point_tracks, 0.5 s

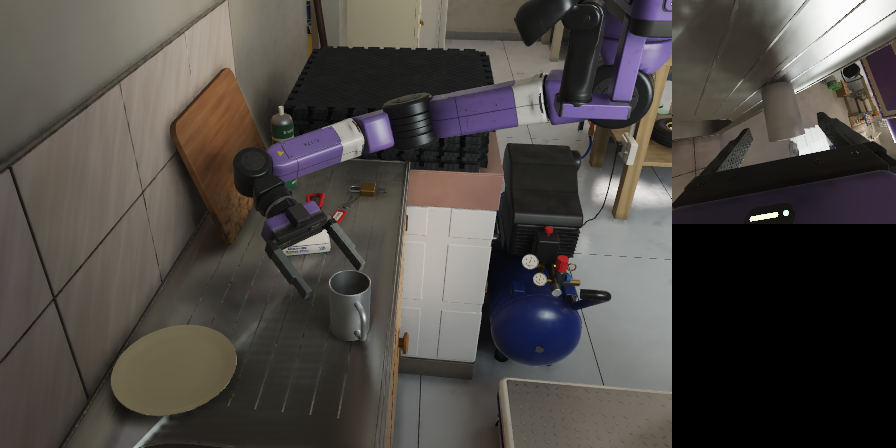R -7 91 1072, 58 72 -37, 77 -35 53, 110. Camera 1550, -2 -84 -54
0: (292.8, 225.1, 1.116)
1: (301.2, 289.9, 1.038)
2: (358.8, 260.5, 1.106)

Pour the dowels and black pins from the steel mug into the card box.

0: (314.1, 253.0, 1.092)
1: (323.7, 321.6, 1.013)
2: (381.6, 289.7, 1.081)
